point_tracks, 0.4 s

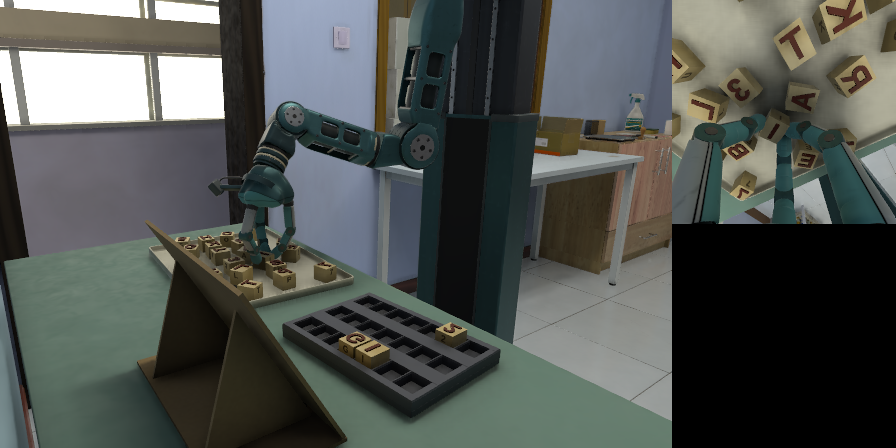R -127 50 938, 0 96 27, 51 -23 83, 19, tips 0 -33 153, 9 5 152, -9 5 153. Base. Camera 332, 1 -96 -27
0: (265.2, 186.8, 0.906)
1: (260.7, 252.7, 0.922)
2: (273.6, 247.1, 0.954)
3: (0.000, -0.033, 0.153)
4: (0.009, 0.005, 0.152)
5: (-0.009, 0.005, 0.153)
base: (0.000, 0.000, 0.000)

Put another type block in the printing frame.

0: (264.9, 177.0, 0.901)
1: (263.0, 242.4, 0.923)
2: (270.9, 239.1, 0.943)
3: (0.000, -0.020, 0.148)
4: (0.002, 0.001, 0.149)
5: (-0.003, 0.002, 0.150)
